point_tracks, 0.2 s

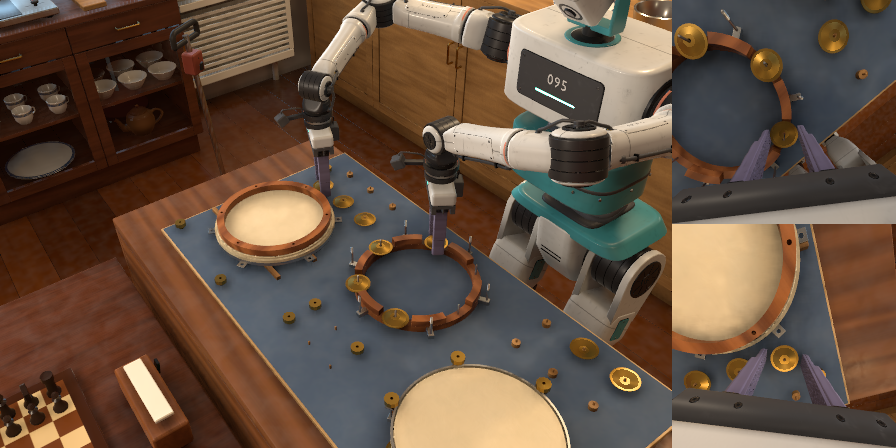R -31 -100 1617, 5 78 62, -17 -61 78, 63. L 213 34 1414, 5 78 63, 0 -63 78, 50. Base. Camera 953, -5 -78 -62
0: (318.7, 139.5, 1.543)
1: (324.8, 191.6, 1.585)
2: (319.5, 172.5, 1.650)
10: (438.3, 193.4, 1.339)
11: (433.6, 228.5, 1.441)
12: (437.3, 249.7, 1.387)
base: (0.000, 0.000, 0.000)

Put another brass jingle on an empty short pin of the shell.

0: (318.6, 139.3, 1.543)
1: (324.1, 189.1, 1.593)
2: (320.0, 174.5, 1.643)
10: (438.3, 193.5, 1.339)
11: (433.2, 226.5, 1.447)
12: (437.7, 252.0, 1.381)
